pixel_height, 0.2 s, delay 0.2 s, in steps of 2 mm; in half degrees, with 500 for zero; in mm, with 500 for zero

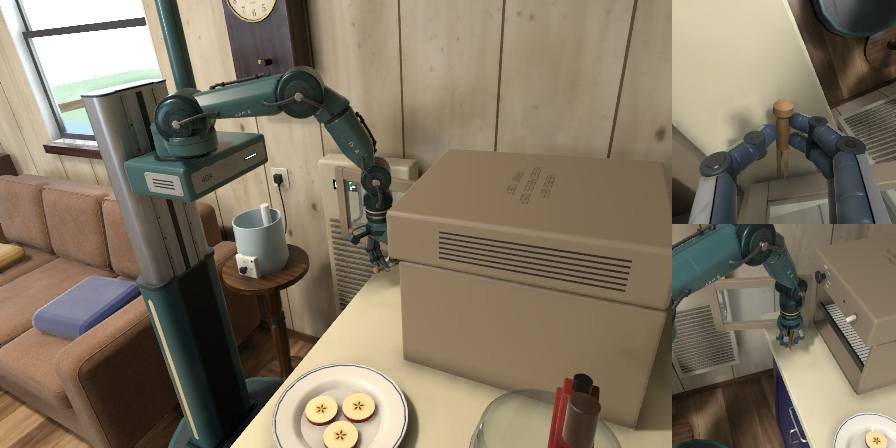R 58 560 903, 2 100 3, -59 -1 81, 8, tips 0 -12 122, 10 10 123, -10 9 123. Camera 1526, -4 44 90, 100 10 0

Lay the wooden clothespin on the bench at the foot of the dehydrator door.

R395262470501478500492t500505498i500495498m500495498
